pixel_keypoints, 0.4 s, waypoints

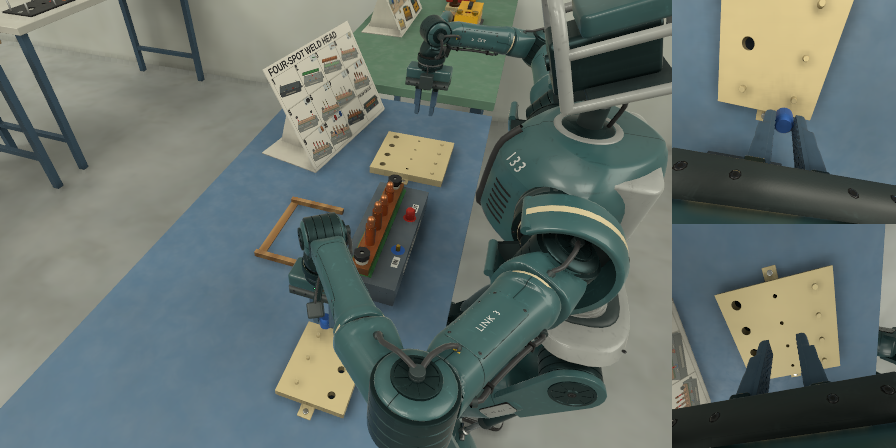R 241 -313 1218, 1 74 67, 94 23 -26, 28. L -20 170 816, 1 74 67, -94 -23 26, 20. Base. Camera 736, -1 -74 -68

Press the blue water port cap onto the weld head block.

R592265500 L534461523526533517537537523 B500500500
